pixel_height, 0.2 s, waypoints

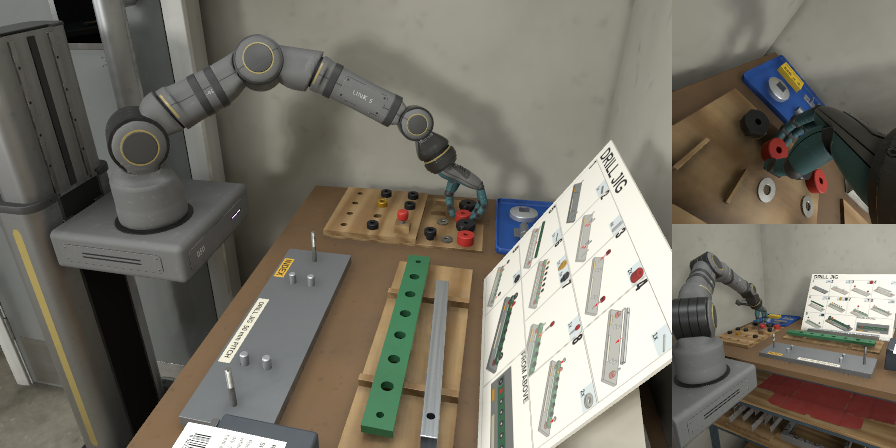R 244 509 966, 0 100 0, 96 0 -30, 27, tips 13 17 105, 20 56 105, 5 57 105. Base. Camera 534, -2 48 88, 100 4 0

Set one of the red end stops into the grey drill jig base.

R463205043500500500485t500508499i500496500m500497499 B500500500
